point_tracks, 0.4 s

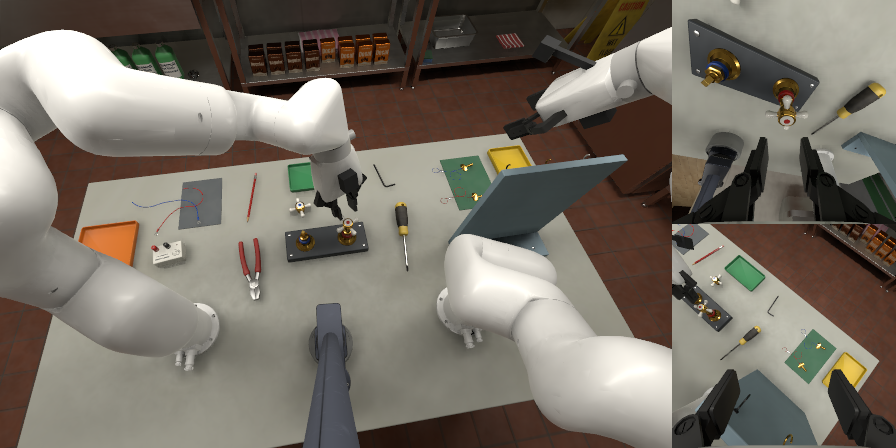R 358 -205 589, -41 6 91, 65 -68 34, 89. L 19 -43 720, 17 67 73, 83 -49 25, 34. Camera 789, 0 -47 -88
0: (599.3, 85.4, 0.480)
1: (511.1, 131.6, 0.571)
2: (536.5, 98.9, 0.608)
10: (334.0, 162.4, 0.633)
11: (352.7, 198.8, 0.727)
12: (333.3, 210.0, 0.713)

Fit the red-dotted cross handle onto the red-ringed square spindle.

10: (325.9, 142.5, 0.593)
11: (351.5, 181.2, 0.690)
12: (321.1, 198.3, 0.669)
